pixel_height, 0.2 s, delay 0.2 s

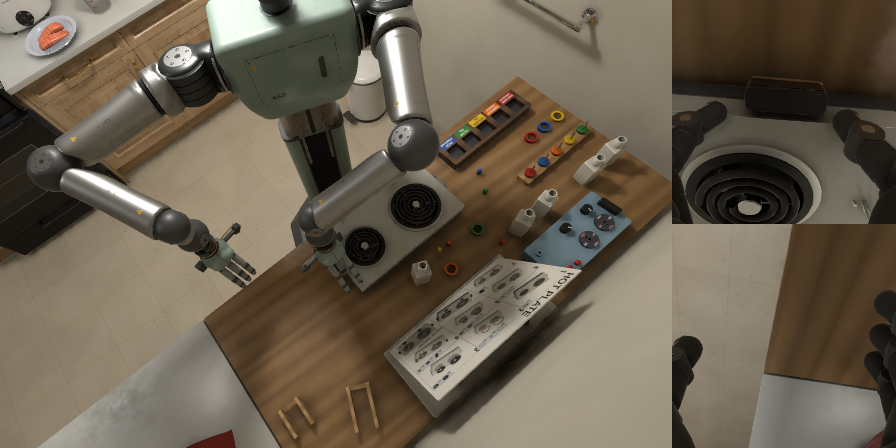R -441 1021 333, 0 100 0, 81 0 -59, 115, tips 0 -67 145, 23 66 147, 0 66 147, -23 66 147. L -160 1116 366, 0 100 0, -62 0 78, 72, tips 0 43 145, 23 -103 128, 0 -47 147, -23 -103 128. Base. Camera 1204, -12 91 40, 99 13 0

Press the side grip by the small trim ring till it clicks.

R229265183500500500501t500500500i500499500m500501500r500499500 L331260089500500500499t500500500i500501500m500500500r500501500 B500500500
